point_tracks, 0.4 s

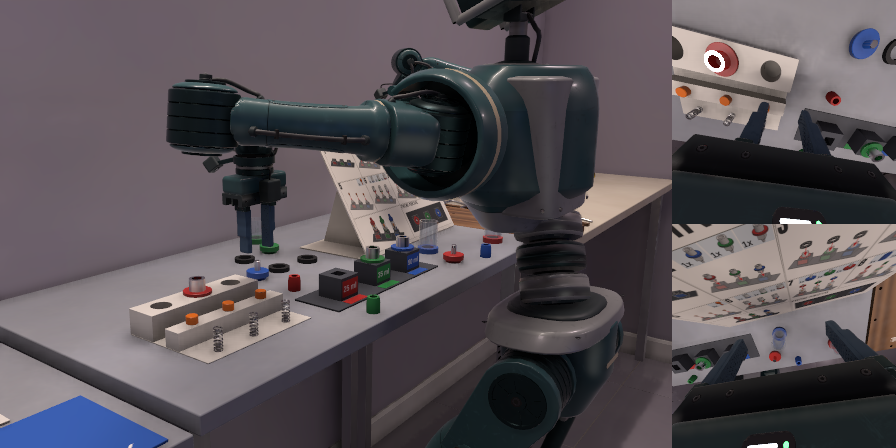R 160 -167 1588, -1 97 22, 60 -18 78, 110. L -136 32 1166, 0 97 23, 60 -18 78, 43. Base. Camera 406, 0 -98 -22
0: (404.5, 100.3, 1.562)
1: (388.1, 154.8, 1.538)
2: (417.0, 149.6, 1.639)
10: (253.8, 172.8, 1.138)
11: (268.4, 238.0, 1.190)
12: (243.1, 245.5, 1.141)
base: (0.000, 0.000, 0.000)

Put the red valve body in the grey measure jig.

0: (404.4, 100.3, 1.561)
1: (388.1, 154.8, 1.538)
2: (417.0, 149.6, 1.639)
10: (207.9, 179.8, 1.095)
11: (224.8, 247.3, 1.146)
12: (196.6, 255.3, 1.097)
